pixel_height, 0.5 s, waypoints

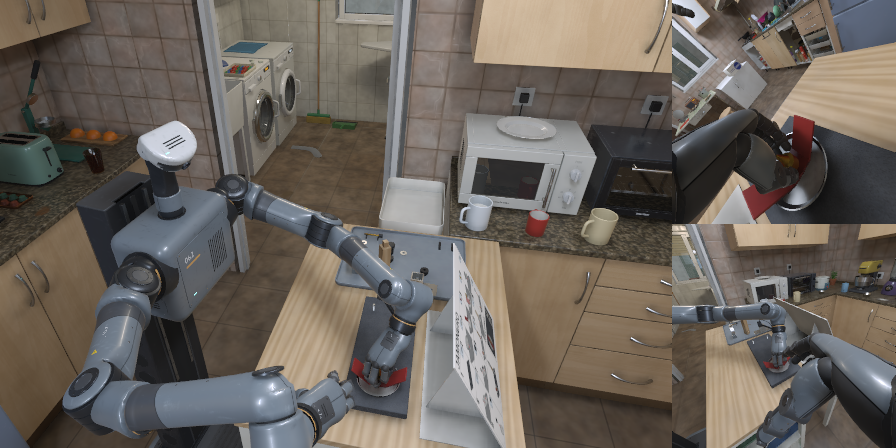R -51 708 496, -32 76 56, 87 0 49, 96, tips 17 -13 122, 29 106 123, 6 107 125, -18 107 121. L 104 950 726, 0 100 0, 64 0 77, 24, tips 18 -26 124, 25 -68 124, 6 -65 125, -13 -41 66. Base. Camera 1005, 0 56 83, 100 0 0

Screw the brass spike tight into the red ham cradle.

R307393299500500500500t500500500i500500500m500500500r500500500 L377373055501391499495t499496500i500502501m500503500r500500499 B500500500
